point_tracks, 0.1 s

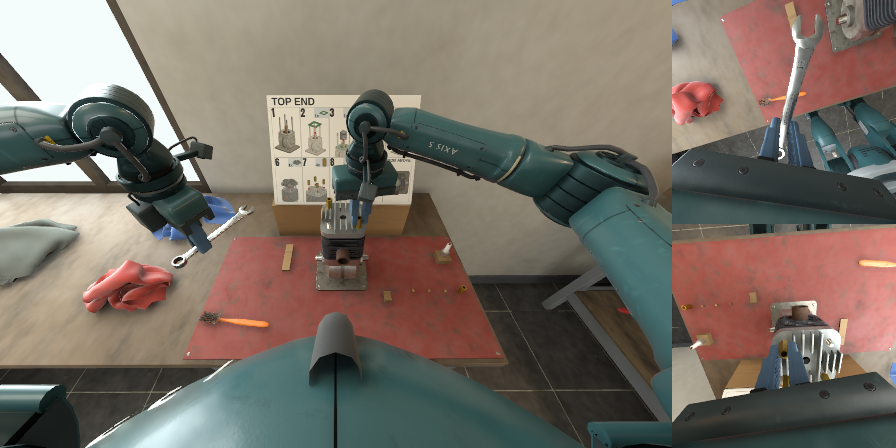R 50 -13 481, 0 69 72, -99 12 -12, 12. L -239 33 393, -1 69 72, 85 39 -36, 12. Base. Head 0 46. Camera 592, 0 -70 -72
0: (363.8, 168.2, 0.395)
1: (365.6, 215.9, 0.483)
2: (351.2, 217.6, 0.479)
10: (160.9, 186.6, 0.306)
11: (204.6, 245.6, 0.387)
12: (193.1, 238.0, 0.399)
base: (0.000, 0.000, 0.000)
head: (-0.001, 0.801)

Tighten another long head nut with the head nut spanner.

0: (364.3, 168.3, 0.394)
1: (363.0, 217.8, 0.479)
2: (354.0, 215.6, 0.483)
10: (160.8, 186.4, 0.306)
11: (202.4, 244.1, 0.389)
12: (195.2, 239.3, 0.396)
